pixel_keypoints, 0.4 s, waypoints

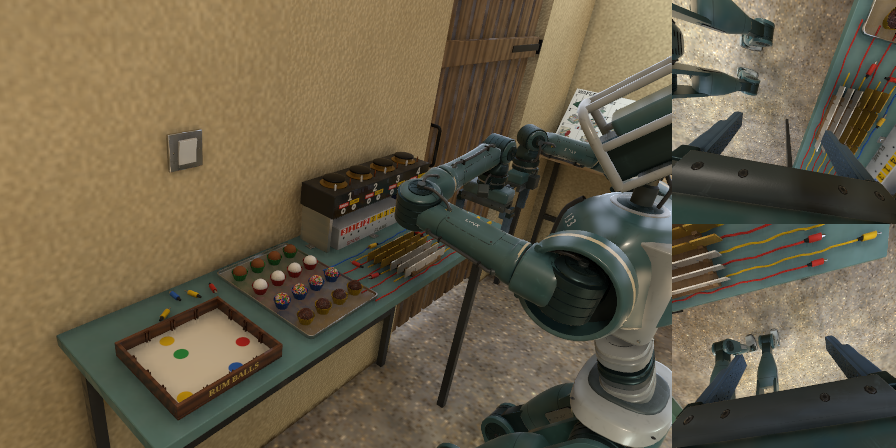R 499 -42 1423, -9 89 45, 67 -28 69, 110. L 353 14 1246, -10 89 45, -75 -36 55, 110. Base. Camera 731, 10 -89 -45

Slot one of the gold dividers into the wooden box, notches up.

R685417500 L652440500617493500665522500 B512501500
